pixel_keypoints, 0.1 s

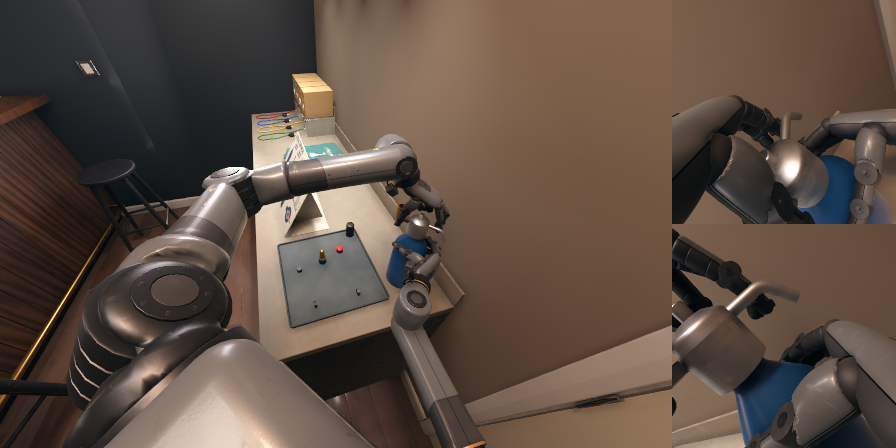R 235 60 677, -21 -52 83, 98 -16 14, 82, tips 24 -9 123, 27 85 125, 6 94 125, -17 93 121. L 230 -1 623, 0 72 70, -99 -11 12, 93, tips 20 9 123, 29 -101 125, 6 -101 125, -13 -40 67. Base. Head 36 44. Camera 692, 0 -72 -70

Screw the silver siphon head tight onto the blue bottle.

R599573519563536518589530517t495543502i498473496m500485499r501493501 L595444509562490519601505494t495498500i500501500m500500500r500500500 B500500500 E500500
